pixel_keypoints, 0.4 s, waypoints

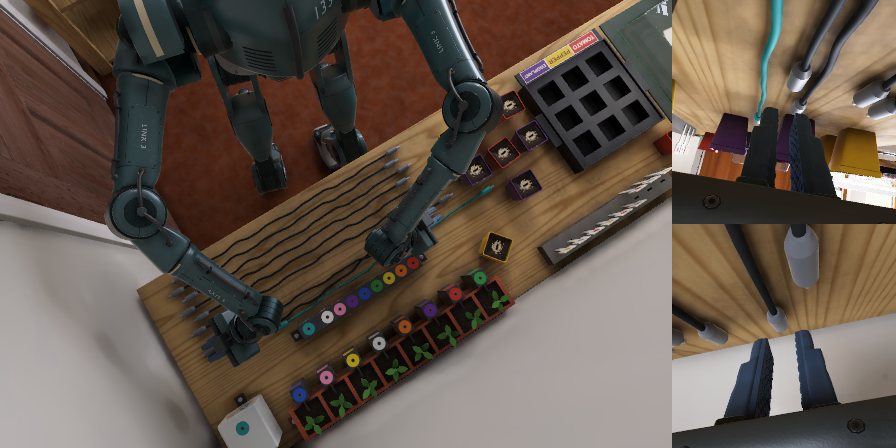R -275 280 968, -67 49 56, 53 84 -12, 19. L 224 -20 1017, 62 -31 72, -55 -83 11, 11. Base. Camera 1040, 2 -15 -99

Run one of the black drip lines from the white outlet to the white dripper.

R406658521373675519381698519 L577506522599475520604486521
